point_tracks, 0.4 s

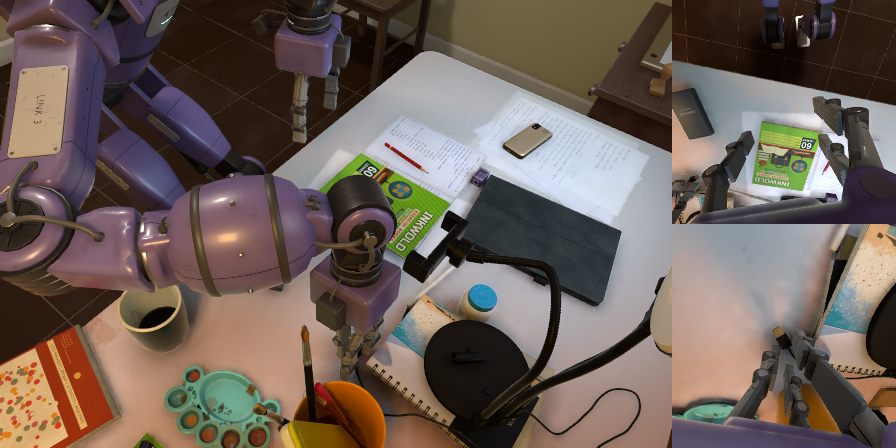R 22 182 662, -2 78 63, 80 39 -46, 13. L -48 -187 790, -6 62 79, 23 -76 61, 90. Camera 1406, 6 -62 -78
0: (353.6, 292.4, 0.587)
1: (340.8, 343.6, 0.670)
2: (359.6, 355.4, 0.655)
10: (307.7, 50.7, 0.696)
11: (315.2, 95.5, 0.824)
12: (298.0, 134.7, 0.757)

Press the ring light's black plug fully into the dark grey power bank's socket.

0: (341.6, 274.2, 0.579)
1: (333.7, 330.7, 0.658)
2: (345.0, 337.6, 0.649)
10: (307.8, 50.5, 0.696)
11: (315.3, 95.3, 0.824)
12: (298.0, 134.6, 0.757)
